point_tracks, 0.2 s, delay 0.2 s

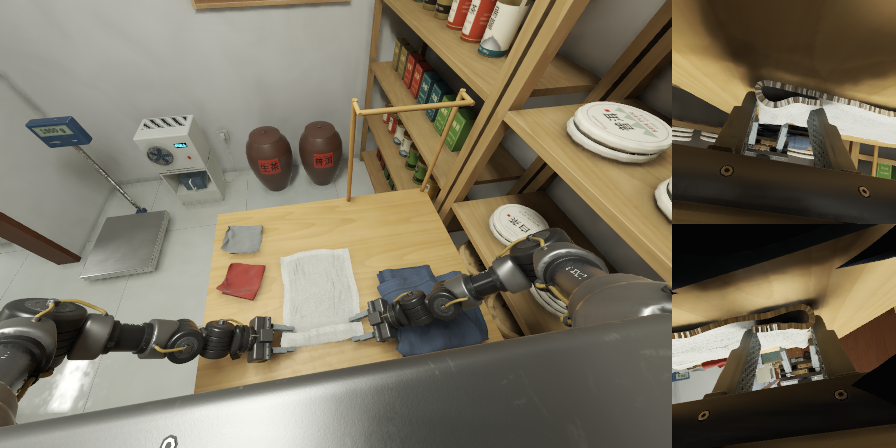R 58 322 756, -78 46 43, 15 80 -58, 47. L -137 346 740, 78 27 57, -14 -80 58, 47. Base. Head -9 54. Camera 1623, 0 -58 -81
0: (388.1, 316.4, 0.705)
1: (351.9, 316.7, 0.775)
2: (356.2, 339.6, 0.737)
10: (250.4, 338.0, 0.672)
11: (288.9, 326.5, 0.759)
12: (289.7, 350.4, 0.720)
base: (0.000, 0.000, 0.000)
head: (-0.149, 0.949)

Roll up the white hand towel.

0: (388.5, 318.0, 0.702)
1: (352.5, 319.6, 0.770)
2: (356.2, 339.5, 0.737)
10: (250.0, 340.0, 0.669)
11: (288.8, 329.6, 0.754)
12: (289.5, 350.4, 0.720)
head: (-0.151, 0.949)
